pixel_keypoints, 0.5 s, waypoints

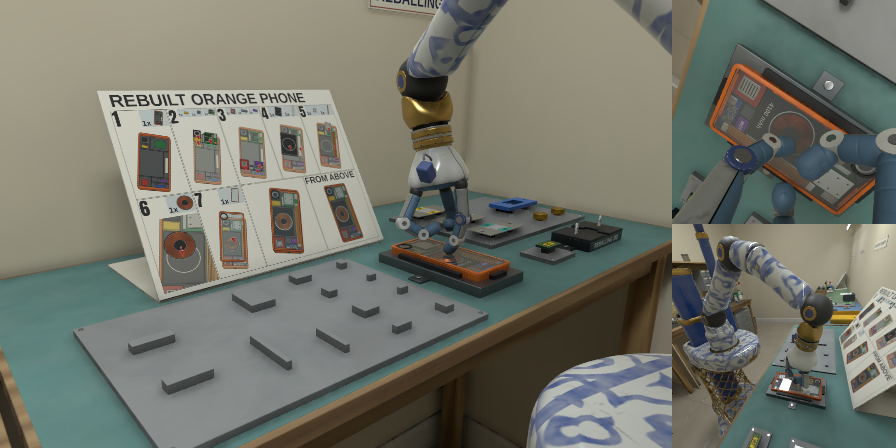R 171 34 778, 17 98 5, -62 7 78, 12, tips 0 3 143, 16 10 108, -17 10 108. Camera 265, 0 -97 -26

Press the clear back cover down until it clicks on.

R595393504618509501599512505t500493506i500500500m500500500
